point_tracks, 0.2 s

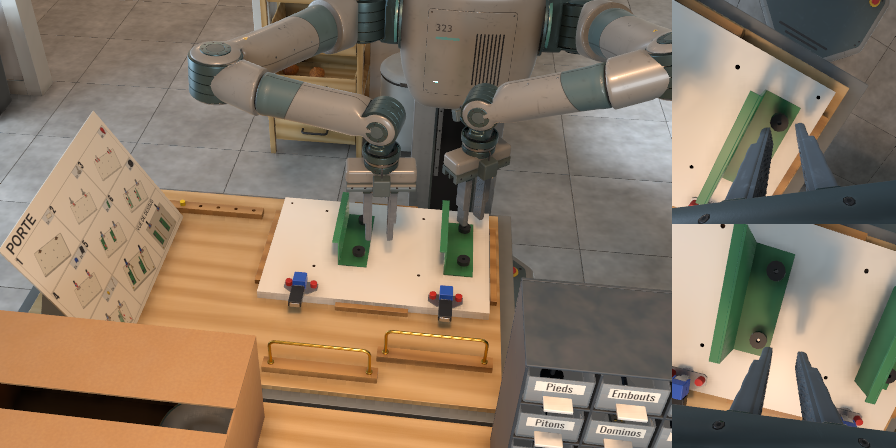R 85 16 1582, 1 77 64, 100 0 -1, 30. L 276 -18 1647, 2 76 64, 87 -32 36, 30. Base. Camera 1935, -1 -76 -65
0: (379.6, 182.7, 1.505)
1: (365.3, 231.3, 1.583)
2: (390.8, 231.3, 1.582)
10: (475.1, 167.0, 1.569)
11: (479.4, 210.6, 1.655)
12: (459.8, 218.3, 1.638)
base: (0.000, 0.000, 0.000)

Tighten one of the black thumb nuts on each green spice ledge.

0: (363.0, 187.1, 1.517)
1: (352.0, 239.7, 1.584)
2: (372.6, 230.3, 1.604)
10: (471.5, 170.5, 1.577)
11: (475.2, 213.3, 1.664)
12: (456.0, 221.3, 1.645)
